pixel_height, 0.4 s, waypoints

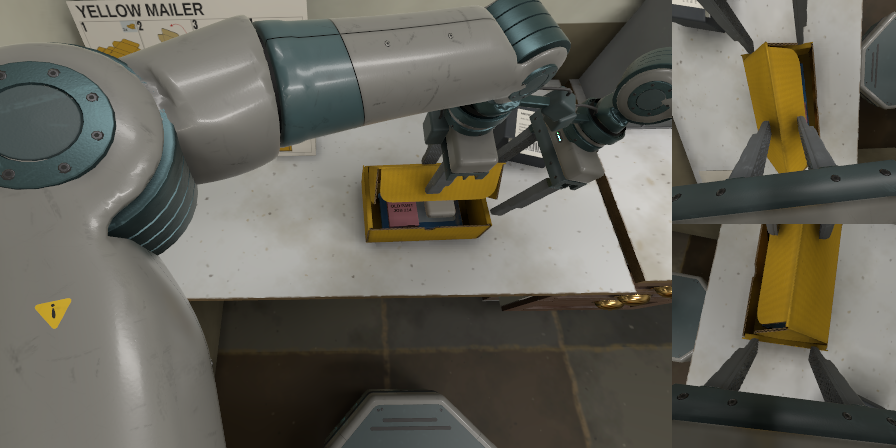R 290 546 298, -34 94 -1, -4 0 100, 80. L 153 470 285, 0 99 12, 4 12 -99, 42. Base. Camera 636, -1 92 38, 100 1 0

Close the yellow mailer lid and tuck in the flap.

R488190075500499500500 L430180155513498501499 B500500500
